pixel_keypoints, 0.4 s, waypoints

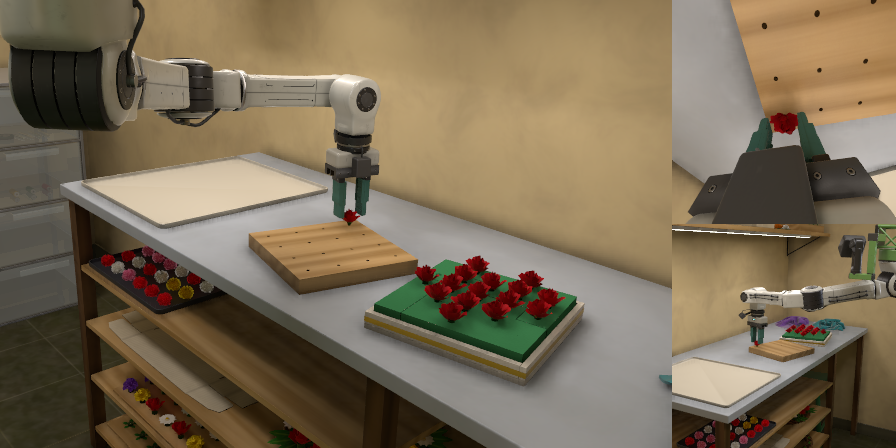R 28 -29 1358, -4 94 33, -89 12 -45, 38. Base. Camera 484, 4 -94 -33

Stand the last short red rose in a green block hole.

R516396501524481501501485502 B500500500
